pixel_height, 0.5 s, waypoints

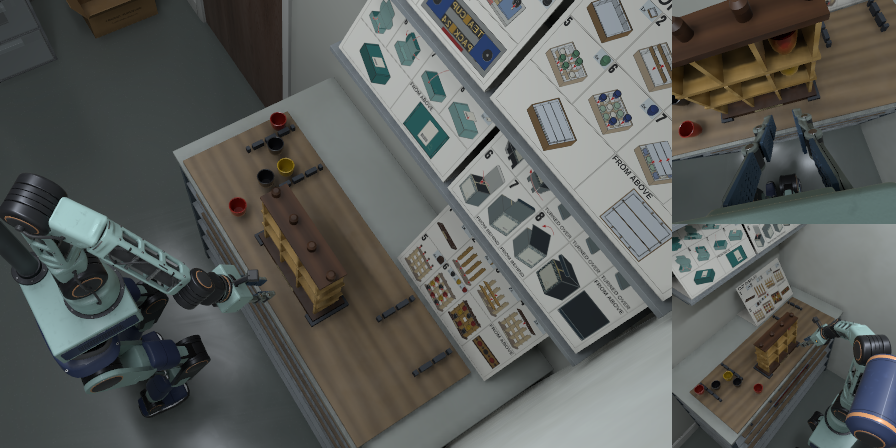R -76 1527 537, 48 82 31, 54 0 -84, 30. Base. Camera 1744, 6 90 43, 100 -7 0

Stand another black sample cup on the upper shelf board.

R262287217501500500500 B489559500
